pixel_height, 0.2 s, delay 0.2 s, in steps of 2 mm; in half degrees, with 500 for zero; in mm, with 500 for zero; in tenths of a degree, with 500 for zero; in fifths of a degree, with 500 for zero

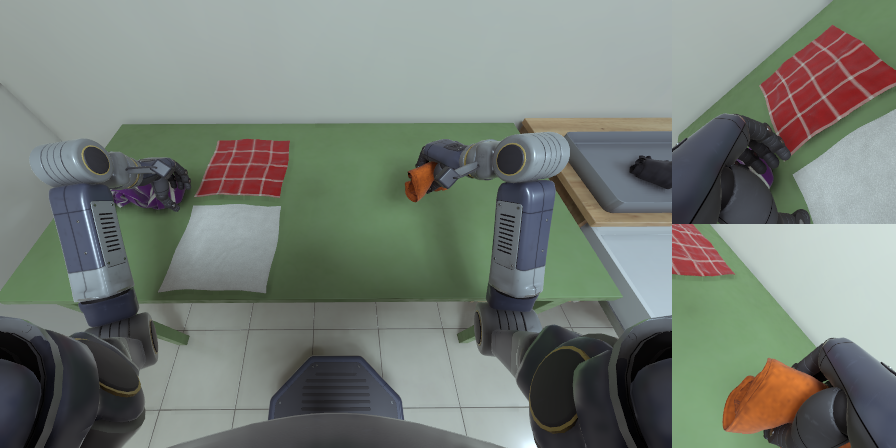R 199 435 410, -7 99 16, -38 -17 91, 13, tips 14 26 125, 21 55 126, 4 53 126, -13 49 122, -28 49 109. L -374 479 403, 0 100 0, 0 0 -100, 52, tips 15 -14 124, 21 -80 125, 4 -80 125, -13 -81 122, -27 -83 109. Base. Head 0 56. Camera 1411, 0 83 56, 100 0 0

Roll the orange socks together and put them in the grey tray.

R430179488501506500487t501508499i500496498m500497499r500498499l500500500 L179195466500500500501t500500500i500499499m500500499r500500500l500500500
